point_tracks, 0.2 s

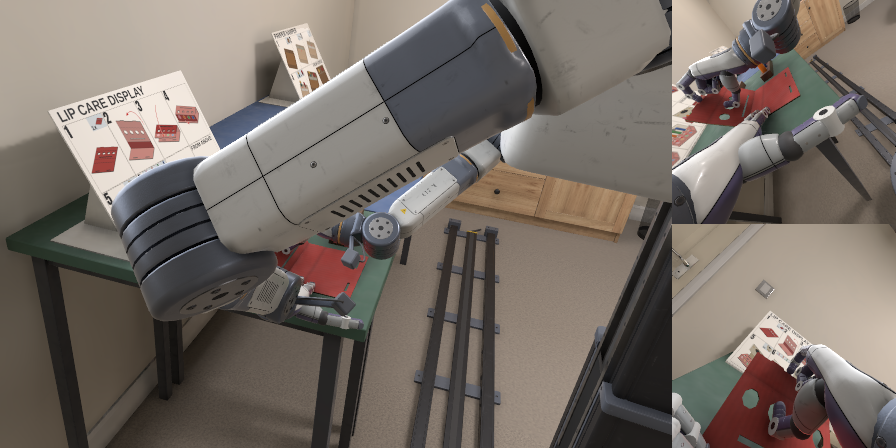R -134 14 1000, -83 37 43, -50 -83 -25, 28, tips 16 19 108, 16 78 108, 6 45 63, -10 42 56, -22 42 51. L -72 193 889, -5 83 56, -13 55 -83, 96, tips 123 -21 42, 28 -150 88, 5 -162 89, -17 -152 87, -38 -123 84. Base. Camera 1350, 10 -88 -46
0: (315.6, 206.2, 0.948)
1: (271.4, 240.4, 1.006)
2: (258.0, 219.7, 0.994)
3: (0.016, 0.019, 0.108)
4: (0.016, 0.078, 0.108)
5: (0.006, 0.045, 0.063)
6: (-0.010, 0.042, 0.056)
7: (-0.022, 0.042, 0.051)
10: (293.1, 282.7, 0.822)
11: (285.6, 362.9, 0.841)
12: (298.9, 313.1, 0.937)
13: (0.123, -0.021, 0.042)
14: (0.028, -0.150, 0.088)
15: (0.005, -0.162, 0.089)
16: (-0.017, -0.152, 0.087)
17: (-0.038, -0.123, 0.084)
base: (0.000, 0.000, 0.000)

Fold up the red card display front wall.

0: (315.0, 206.5, 0.949)
1: (268.7, 237.4, 1.004)
2: (259.6, 223.3, 0.996)
3: (0.018, 0.036, 0.101)
4: (0.019, 0.059, 0.101)
7: (-0.021, 0.042, 0.050)
10: (293.4, 288.8, 0.834)
11: (285.4, 371.1, 0.839)
12: (298.4, 325.6, 0.941)
13: (0.123, -0.021, 0.043)
14: (0.021, -0.142, 0.099)
15: (-0.005, -0.152, 0.102)
16: (-0.026, -0.142, 0.099)
17: (-0.038, -0.123, 0.085)
